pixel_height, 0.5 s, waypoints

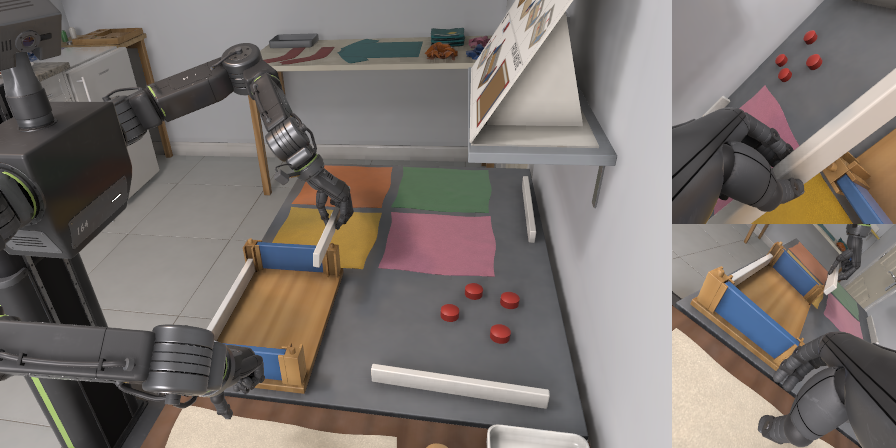R -186 587 508, 0 100 0, 26 0 97, 33, tips 12 16 104, 20 62 106, 6 62 105, -9 34 55, -18 32 50. L -47 586 967, -7 100 2, -98 -8 20, 9, tips 13 -28 104, 20 -49 106, 5 -50 105, -9 -36 47, -18 -35 43. Base. Camera 713, -4 52 85, 100 7 0

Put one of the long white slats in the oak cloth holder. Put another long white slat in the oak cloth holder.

R233397126500500500501t500500500i500500500r500500500l500500500 L314279112506496529491t503482493i498511496m499507497r500500500l500500500
